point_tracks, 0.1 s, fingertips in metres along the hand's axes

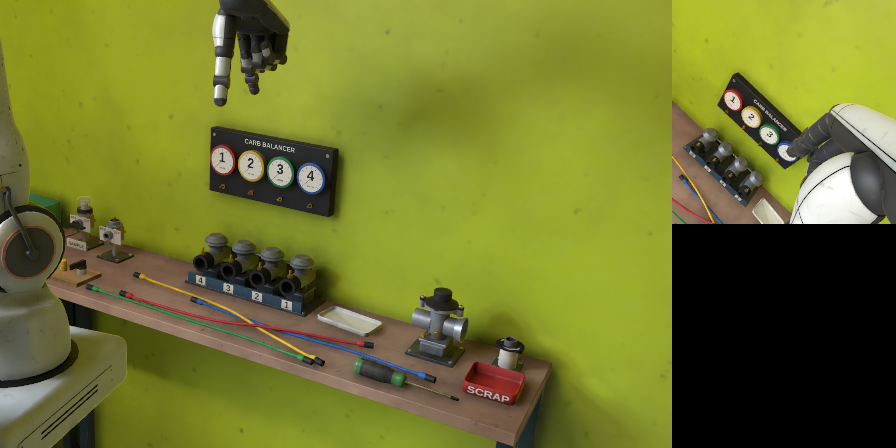R -173 -240 1378, -7 95 32, 27 -29 92, 97, tips 21 -16 175, 22 143 178, 9 62 106, -14 57 94, -30 55 85. Base. Camera 724, 7 -95 -32
0: (240.5, 19.9, 1.340)
1: (225.2, 93.3, 1.324)
2: (250.3, 85.0, 1.432)
3 thumb: (0.021, -0.016, 0.175)
4 index: (0.022, 0.143, 0.178)
5 middle: (0.009, 0.062, 0.106)
6 ring: (-0.014, 0.057, 0.094)
7 little: (-0.030, 0.055, 0.085)
base: (0.000, 0.000, 0.000)

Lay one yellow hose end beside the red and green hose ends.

0: (241.3, 19.8, 1.339)
1: (225.8, 93.3, 1.323)
2: (250.9, 85.0, 1.431)
3 thumb: (0.021, -0.015, 0.175)
4 index: (0.022, 0.148, 0.176)
base: (-0.007, 0.015, 0.000)
